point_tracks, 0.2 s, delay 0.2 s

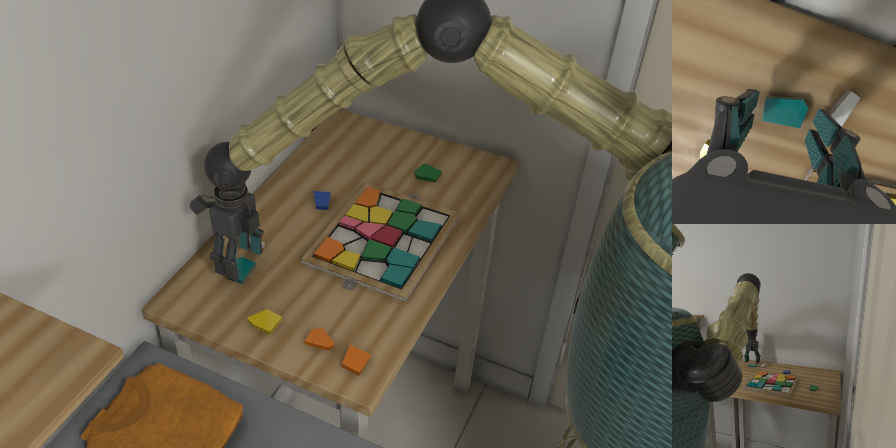R -195 67 1637, 1 75 66, 49 -58 65, 72. Base. Camera 1173, -1 -75 -66
0: (232.3, 210.9, 1.557)
1: (224.5, 270.8, 1.607)
2: (250.5, 242.8, 1.667)
base: (0.000, 0.000, 0.000)

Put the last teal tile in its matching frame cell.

0: (232.9, 216.5, 1.567)
1: (225.2, 275.8, 1.616)
2: (250.9, 247.7, 1.677)
